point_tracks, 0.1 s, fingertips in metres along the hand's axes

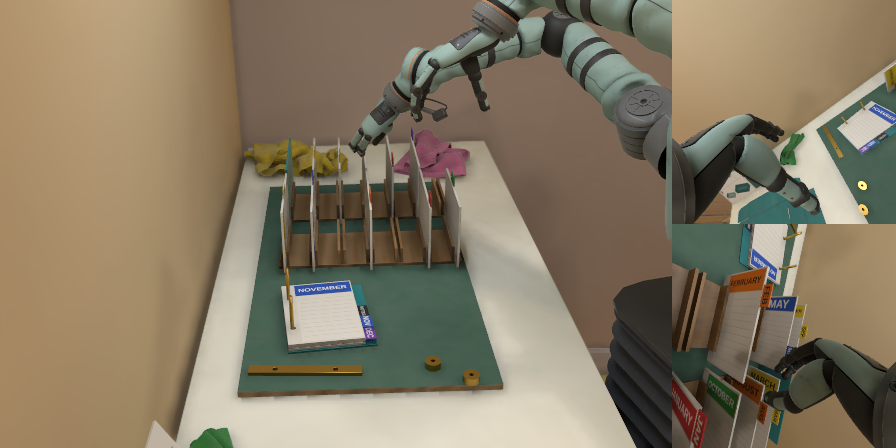R 66 -160 1660, -17 43 89, -79 48 -38, 26, tips 13 20 105, 20 59 106, 5 59 105. L 159 -161 1132, 3 90 44, 97 -13 19, 81, tips 13 10 103, 18 -89 104, 3 -90 105. Base. Camera 800, -3 -90 -44
0: (380.5, 112.2, 1.553)
1: (376.1, 139.5, 1.668)
2: (358.4, 149.5, 1.651)
3 thumb: (0.013, 0.020, 0.105)
4 index: (0.020, 0.059, 0.106)
5 middle: (0.005, 0.059, 0.105)
10: (452.3, 19.9, 1.080)
11: (483.8, 103.5, 1.141)
12: (415.1, 110.8, 1.122)
13 thumb: (0.013, 0.010, 0.103)
14 index: (0.018, -0.089, 0.104)
15 middle: (0.003, -0.090, 0.105)
base: (0.000, 0.000, 0.000)

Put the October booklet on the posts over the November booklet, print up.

0: (375.5, 101.8, 1.583)
1: (375.9, 134.5, 1.694)
2: (356.9, 142.3, 1.678)
10: (452.2, 20.0, 1.080)
11: (483.7, 103.6, 1.141)
12: (415.0, 110.9, 1.122)
